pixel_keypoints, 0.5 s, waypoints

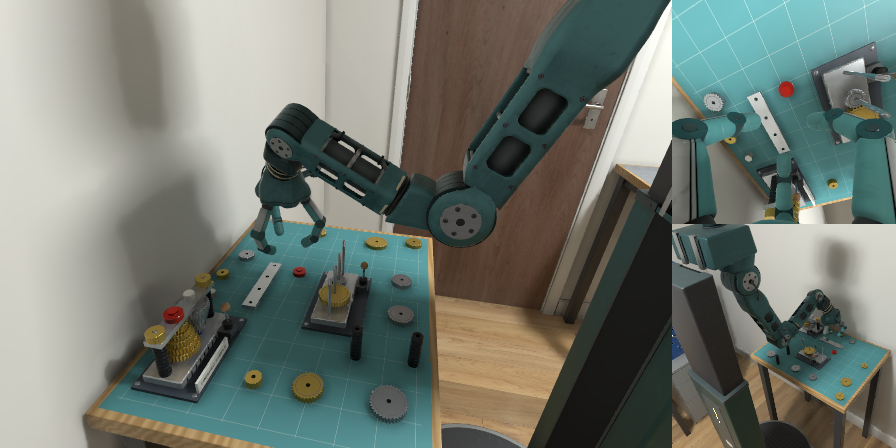R -97 34 717, -2 87 49, 41 46 -79, 59, tips 0 -38 145, 33 19 144, -32 19 144. Base. Camera 461, 3 -88 -47

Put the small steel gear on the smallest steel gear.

R404457650406520627413544642t500501499i500500500m499500500 B500500500
